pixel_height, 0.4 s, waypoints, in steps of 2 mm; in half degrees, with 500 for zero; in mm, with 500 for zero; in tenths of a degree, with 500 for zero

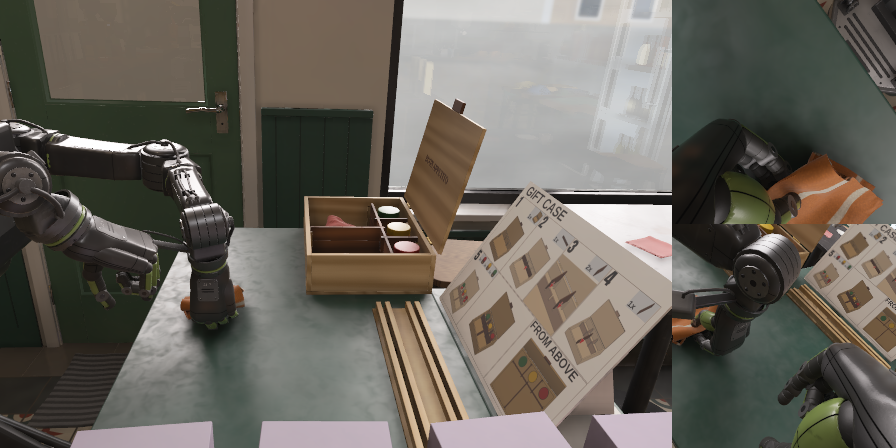R -269 364 594, -9 98 16, 87 0 49, 19, tips 15 23 124, 15 71 126, 6 44 74, -10 41 66, -22 39 59. L -220 519 822, -7 61 79, -5 -79 61, 0, tips 16 -41 123, 21 -57 125, 4 -55 125, -12 -51 122, -28 -53 109. Base. Camera 1347, 1 38 92, 100 -4 0

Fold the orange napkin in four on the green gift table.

R127295492500500500501t500499500i500500500m500500500r500500500l501500500 L209302416501500501529t499516501i500489500m500487500r500484499l500485500 B500500500
